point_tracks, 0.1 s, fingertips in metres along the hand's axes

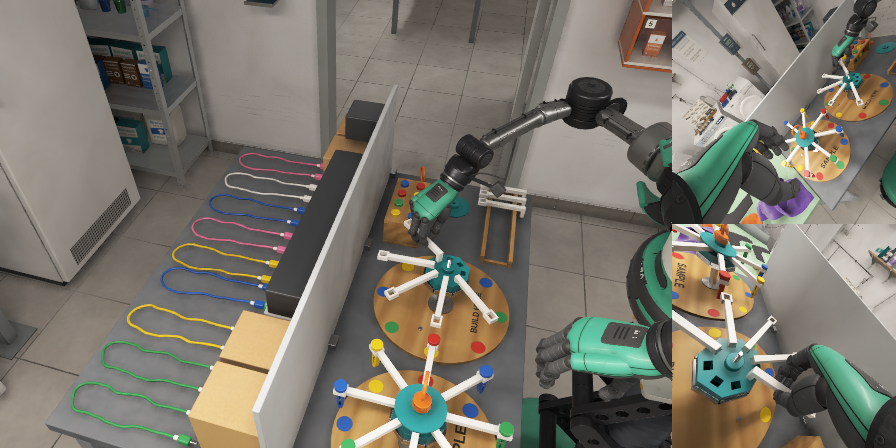R 209 32 1238, -3 74 67, -85 33 -40, 7, tips 15 37 124, 24 59 125, 6 58 125, -10 43 56, -22 41 51. L 308 192 677, 1 73 69, 79 41 -45, 46, tips 15 -16 125, 21 -77 126, 4 -77 125, -12 -78 122, -28 -80 109. Base. Camera 1023, -1 -73 -68
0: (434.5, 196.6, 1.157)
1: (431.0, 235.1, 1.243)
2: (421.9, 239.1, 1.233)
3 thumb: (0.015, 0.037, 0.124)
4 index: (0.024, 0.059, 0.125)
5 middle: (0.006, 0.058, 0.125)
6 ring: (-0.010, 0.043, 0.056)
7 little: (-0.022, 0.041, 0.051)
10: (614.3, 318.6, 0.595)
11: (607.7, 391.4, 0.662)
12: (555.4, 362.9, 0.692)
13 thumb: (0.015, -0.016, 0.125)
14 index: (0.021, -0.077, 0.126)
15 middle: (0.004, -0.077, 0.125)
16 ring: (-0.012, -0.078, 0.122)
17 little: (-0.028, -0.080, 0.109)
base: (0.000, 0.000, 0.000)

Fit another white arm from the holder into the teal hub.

0: (433.8, 199.6, 1.164)
1: (429.7, 238.2, 1.248)
2: (422.7, 241.1, 1.241)
3 thumb: (0.016, 0.058, 0.116)
4 index: (0.022, 0.049, 0.121)
5 middle: (0.005, 0.048, 0.120)
6 ring: (-0.010, 0.043, 0.055)
7 little: (-0.021, 0.041, 0.051)
10: (614.6, 318.6, 0.594)
11: (608.1, 391.6, 0.662)
12: (555.4, 362.8, 0.691)
13 thumb: (0.015, -0.016, 0.124)
15 middle: (0.004, -0.076, 0.125)
